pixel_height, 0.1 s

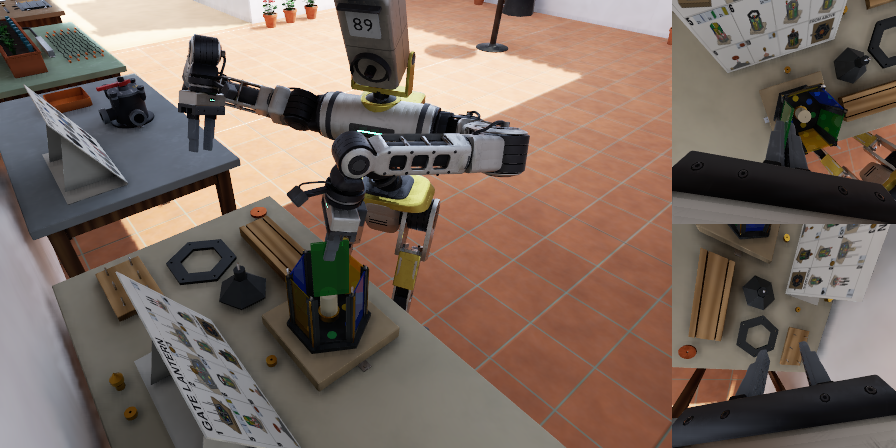R -322 486 922, -14 92 -36, -34 -39 -85, 42. L -20 553 620, -21 98 -3, -13 0 99, 2. Base. Camera 873, -1 62 79, 100 1 0

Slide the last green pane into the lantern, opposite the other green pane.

R200145387 L329254313500500500498 B500500500
